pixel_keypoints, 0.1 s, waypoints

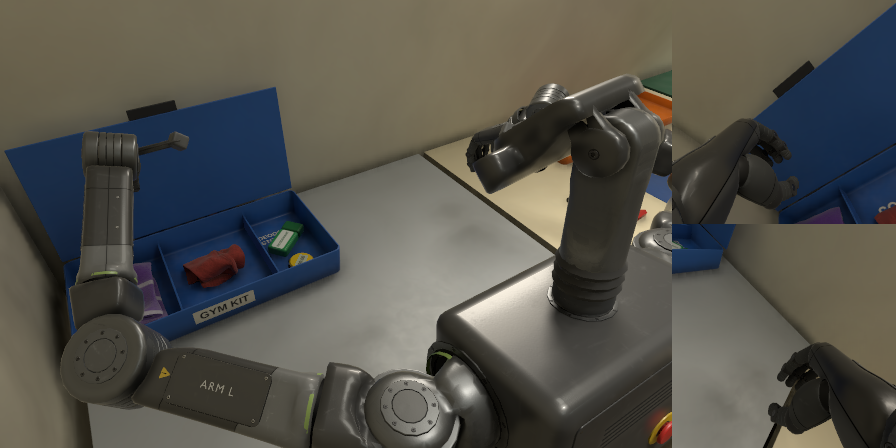R 353 -130 1107, 3 77 64, -64 -48 60, 30, tips 15 24 124, 21 69 125, 4 70 125, -12 70 121, -27 72 109. L -391 -88 880, -16 51 85, 45 80 -40, 25, tips 15 -27 124, 21 -66 125, 4 -69 125, -12 -69 121, -28 -71 109. Base. Camera 777, -3 -77 -64

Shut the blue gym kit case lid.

R654351500652424502637413498t500500500i500499500m500501500r500500500l500500500 L293334500310407509301375504t500502501i500498499m500500500r500500500l500500500 B499500500
